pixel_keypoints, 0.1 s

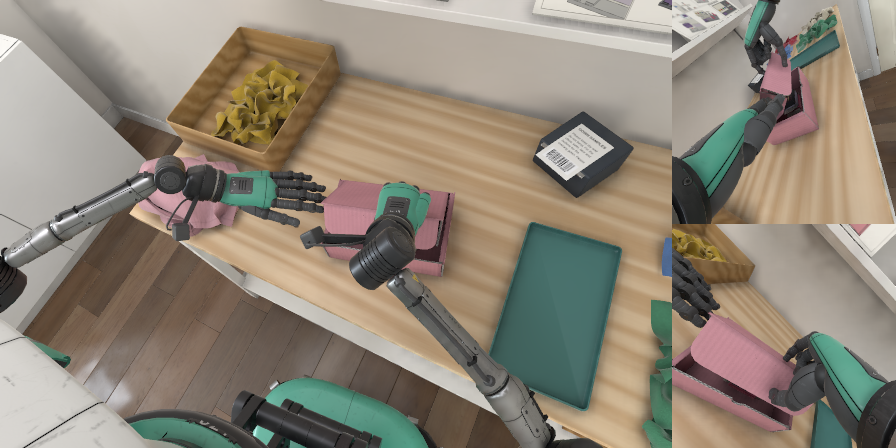R 104 -8 698, 23 26 94, 19 -96 22, 30, tips 15 17 125, 14 80 125, 6 43 69, -10 41 61, -21 40 55. L -108 -11 801, 39 40 83, -92 18 35, 28, tips 55 -104 75, 27 -143 97, 4 -150 105, -18 -145 98, -39 -123 85. Base. Camera 776, -19 -44 -88

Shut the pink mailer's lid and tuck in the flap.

R553445514557512502562469511t500498500i500502500m500500502r500500502l500500501 L411448501434493502458486499t500500500i500501500m499495495r500500500 B500500500
